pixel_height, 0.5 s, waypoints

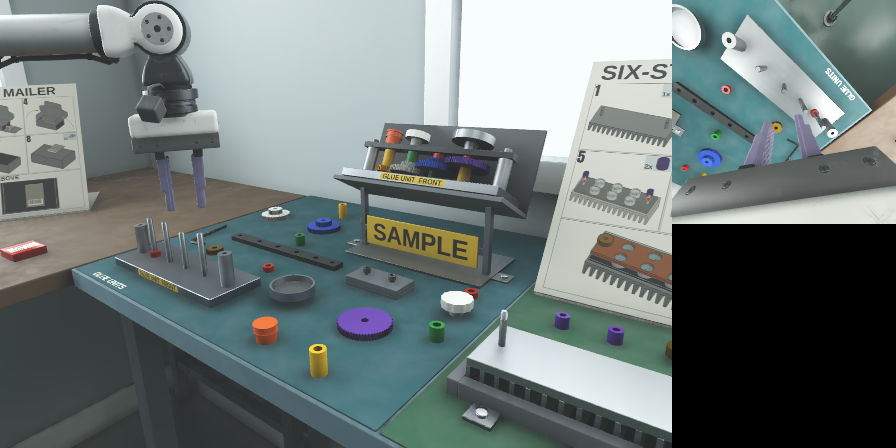R -220 167 665, 0 100 0, -97 0 -25, 30. Base. Camera 269, -1 30 95, 100 4 0

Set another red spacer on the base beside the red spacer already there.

R265233055500500500500 B500500500
